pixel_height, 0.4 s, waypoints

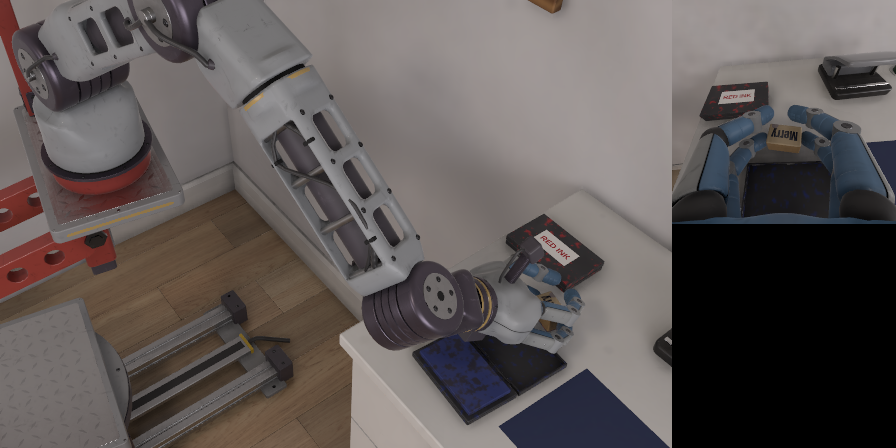R 265 715 571, 75 50 43, 50 0 -87, 14, tips 18 -18 145, 18 12 143, -18 27 147, -18 -26 147. Base. Camera 762, 0 71 70, 100 0 0

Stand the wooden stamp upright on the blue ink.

R527297089500500500519t500494502i500512504m500497499r500504500 B500500500
